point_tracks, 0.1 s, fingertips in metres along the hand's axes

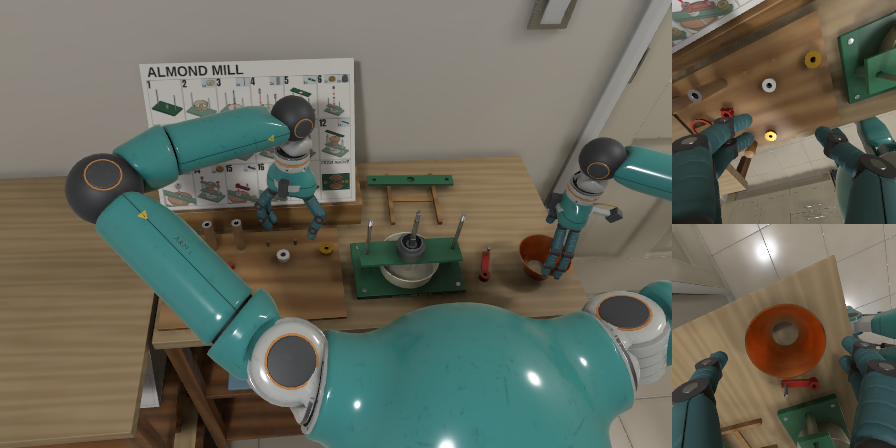R 441 40 1018, -3 64 77, -25 74 -62, 126, tips 0 -73 146, 12 71 146, -12 71 146. L -86 5 951, -8 74 67, 94 28 -20, 68, tips 0 43 145, 12 -42 146, -12 -42 147. Base. Camera 890, 2 -64 -77
0: (574.3, 203.3, 0.926)
1: (550.4, 216.4, 1.064)
2: (551.5, 271.2, 0.973)
3 thumb: (0.000, -0.073, 0.146)
4 index: (0.012, 0.071, 0.146)
5 middle: (-0.012, 0.071, 0.146)
10: (290.8, 175.0, 0.870)
11: (311.3, 232.0, 0.942)
12: (268.7, 218.9, 0.960)
13 thumb: (0.000, 0.043, 0.145)
14 index: (0.012, -0.042, 0.146)
15 middle: (-0.012, -0.042, 0.147)
base: (0.000, 0.000, 0.000)

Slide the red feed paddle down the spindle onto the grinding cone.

0: (574.2, 203.4, 0.926)
1: (550.4, 216.4, 1.064)
2: (551.5, 271.2, 0.973)
3 thumb: (0.000, -0.072, 0.146)
10: (262.6, 181.0, 0.872)
11: (289.9, 230.7, 0.955)
12: (244.2, 227.4, 0.958)
14 index: (0.012, -0.043, 0.146)
